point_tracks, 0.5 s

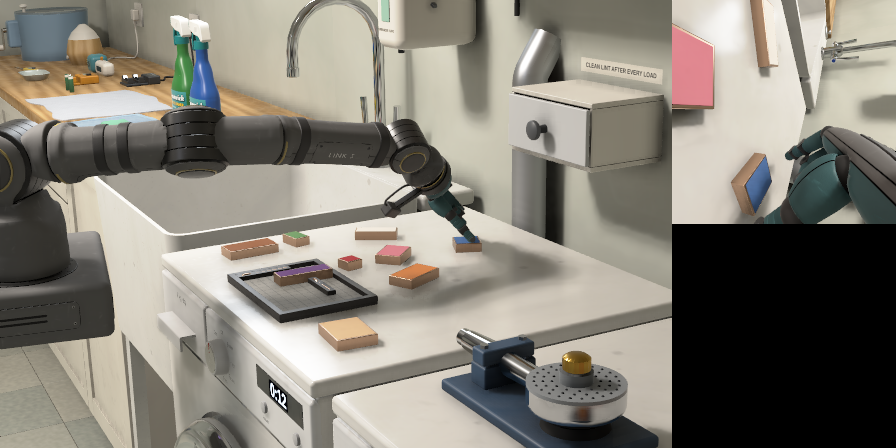R 204 6 1772, 63 74 23, -3 -27 96, 56, tips 13 -8 104, 13 86 105, 5 36 62. Base. Camera 1373, -4 -96 -27
0: (417.7, 169.9, 1.744)
1: (467.7, 233.7, 1.735)
2: (460.7, 220.6, 1.808)
3: (0.013, -0.008, 0.104)
4: (0.013, 0.086, 0.105)
5: (0.005, 0.036, 0.062)
base: (0.000, 0.000, 0.000)

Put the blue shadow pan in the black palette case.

0: (417.3, 181.1, 1.749)
1: (465.6, 241.9, 1.755)
2: (461.6, 234.0, 1.798)
3: (0.013, 0.013, 0.105)
4: (0.013, 0.066, 0.105)
5: (0.005, 0.037, 0.062)
